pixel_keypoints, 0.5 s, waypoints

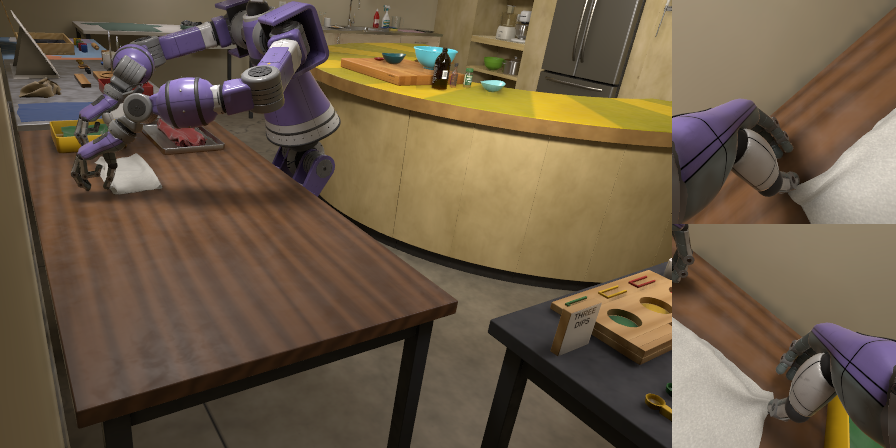R -667 -223 1505, -8 91 41, -81 18 -55, 34, tips 15 22 124, 23 71 125, 6 72 125, -10 40 66. L -586 -98 1313, -13 91 39, 93 -3 38, 26, tips 15 -26 124, 23 -67 125, 6 -67 125, -10 -40 66. Base. Camera 1409, 8 -91 -41

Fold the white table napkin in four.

R262299494277362494256364494t500500500i500500500m500500500r500500499 L263337488277410490253409487t500501500i500500500m500500500r500500500
